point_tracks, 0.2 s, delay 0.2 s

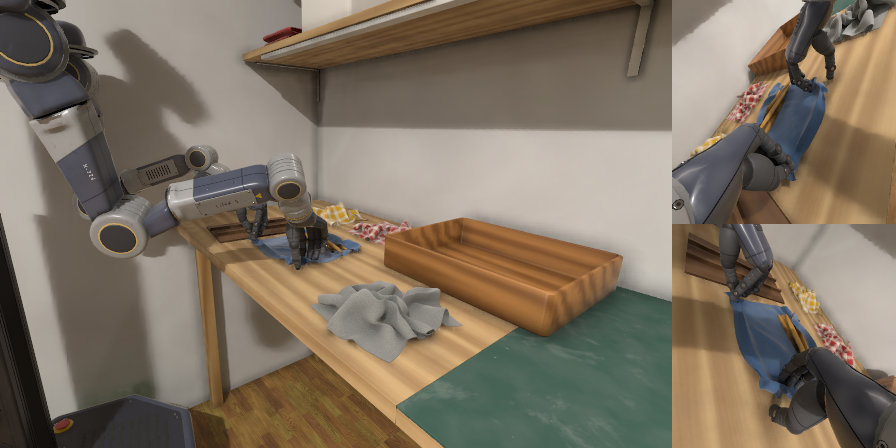R -79 79 818, 0 95 30, 22 -30 93, 35, tips 15 22 124, 21 73 125, 4 71 125, -13 72 122, -28 73 109. L -218 30 954, 5 96 27, -100 4 2, 0, tips 13 -48 122, 22 -48 125, 3 -46 124, -13 -47 122, -28 -49 109. Base. Camera 1070, 1 -96 -27
0: (298.7, 206.8, 0.782)
1: (296.7, 262.5, 0.792)
2: (304.1, 253.2, 0.844)
3: (0.015, 0.022, 0.124)
4: (0.021, 0.073, 0.125)
5: (0.004, 0.071, 0.125)
6: (-0.013, 0.072, 0.122)
7: (-0.028, 0.073, 0.109)
10: (247.8, 189.6, 0.922)
11: (249.2, 234.4, 0.954)
12: (256.6, 234.1, 0.954)
13: (0.013, -0.048, 0.122)
14: (0.022, -0.048, 0.125)
15: (0.003, -0.046, 0.124)
16: (-0.013, -0.047, 0.122)
17: (-0.028, -0.049, 0.109)
base: (0.000, 0.000, 0.000)

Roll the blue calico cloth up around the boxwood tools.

0: (298.3, 206.9, 0.778)
1: (296.3, 262.8, 0.789)
2: (303.7, 253.6, 0.840)
4: (0.021, 0.071, 0.125)
5: (0.004, 0.072, 0.125)
7: (-0.027, 0.073, 0.110)
10: (247.8, 189.7, 0.922)
11: (249.1, 234.4, 0.954)
12: (256.6, 234.1, 0.954)
13: (0.018, -0.070, 0.111)
14: (0.019, -0.033, 0.118)
15: (0.005, -0.039, 0.121)
16: (-0.013, -0.048, 0.122)
